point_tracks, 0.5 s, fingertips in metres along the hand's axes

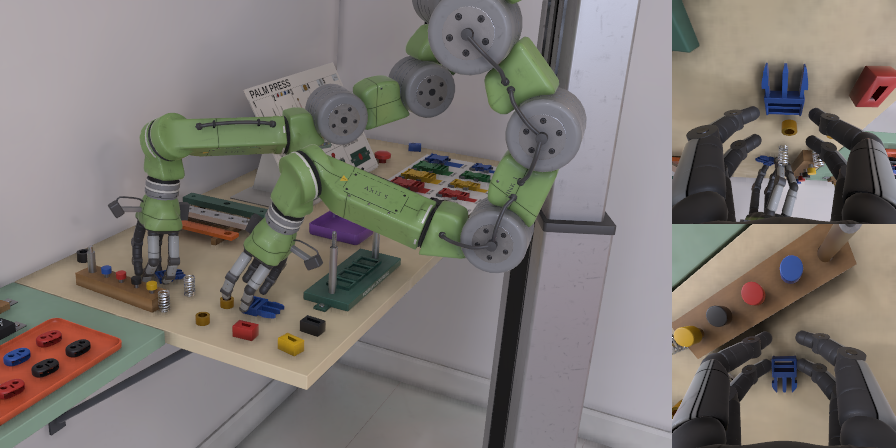R -335 89 1471, -17 94 29, -50 -34 80, 25, tips 18 -20 147, 18 21 147, -18 23 147, -18 -23 147. L -153 113 1384, -43 76 48, -38 33 -86, 54, tips 18 35 146, 18 -35 147, -18 -35 147, -18 35 146. Base. Camera 657, 4 -93 -37
0: (158.7, 209.6, 1.436)
1: (155.5, 276.7, 1.453)
2: (147.7, 267.0, 1.489)
3 thumb: (0.018, -0.020, 0.147)
4 index: (0.018, 0.021, 0.147)
5 middle: (-0.018, 0.023, 0.147)
6 ring: (-0.018, -0.023, 0.147)
10: (273.2, 236.3, 1.326)
11: (235.2, 298.0, 1.352)
12: (255.8, 280.6, 1.416)
13 thumb: (0.018, 0.035, 0.146)
14 index: (0.018, -0.035, 0.147)
15 middle: (-0.018, -0.035, 0.147)
16 ring: (-0.018, 0.035, 0.146)
base: (0.000, 0.000, 0.000)

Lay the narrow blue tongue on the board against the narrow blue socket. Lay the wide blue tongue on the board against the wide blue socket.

0: (159.2, 200.1, 1.432)
1: (156.3, 267.0, 1.451)
2: (148.4, 258.6, 1.483)
3 thumb: (0.018, -0.019, 0.147)
4 index: (0.018, 0.019, 0.147)
5 middle: (-0.018, 0.018, 0.147)
6 ring: (-0.018, -0.018, 0.147)
10: (273.8, 243.3, 1.330)
11: (236.9, 303.0, 1.361)
12: (254.3, 288.2, 1.415)
13 thumb: (0.018, 0.029, 0.146)
14 index: (0.018, -0.030, 0.147)
15 middle: (-0.018, -0.025, 0.146)
16 ring: (-0.018, 0.025, 0.146)
